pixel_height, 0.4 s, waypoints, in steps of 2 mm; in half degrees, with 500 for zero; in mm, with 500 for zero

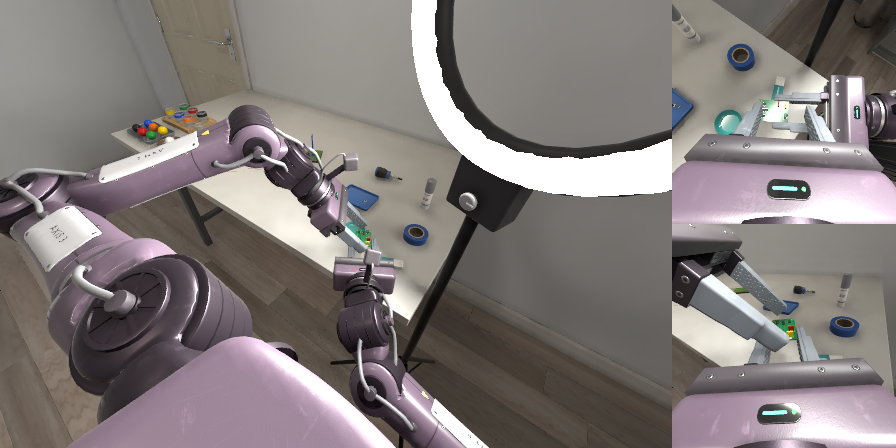R 59 433 391, 8 18 98, 100 0 -8, 34. L 51 400 388, 64 77 -5, -8 0 -100, 60. Camera 1310, 0 69 72, 100 0 0

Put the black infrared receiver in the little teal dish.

R362243438500500500466 L359234455500500500460
